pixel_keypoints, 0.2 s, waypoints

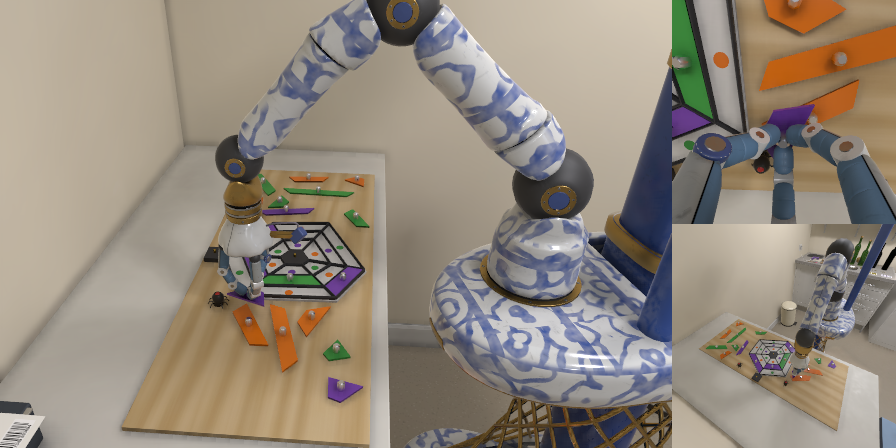R -154 114 978, -2 86 52, -53 43 -73, 8, tips 0 -12 146, 9 6 147, -11 6 146. Base. Camera 675, 2 -86 -51

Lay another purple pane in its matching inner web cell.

R429487553434565548430573552t500508496i489493493m511494494
